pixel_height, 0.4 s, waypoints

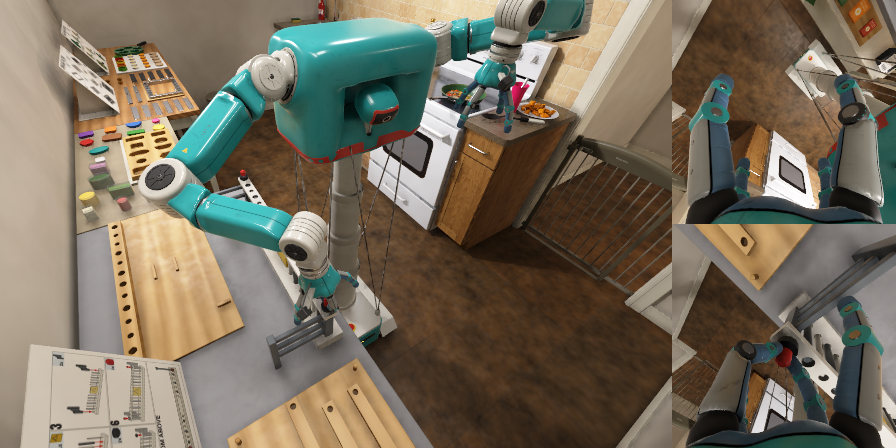R -4 596 375, 20 98 2, -52 9 85, 8, tips 0 -11 122, 75 0 122, 0 10 121, -75 0 122. L 361 318 722, 0 100 0, -84 0 -55, 126, tips 0 73 123, 73 0 123, 0 -73 123, -73 0 123. Base. Camera 764, 2 69 72, 100 -3 0

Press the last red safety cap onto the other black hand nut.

R327303160500500500502t500498500i501500500m500502501r500500500 L481116446 B500500500
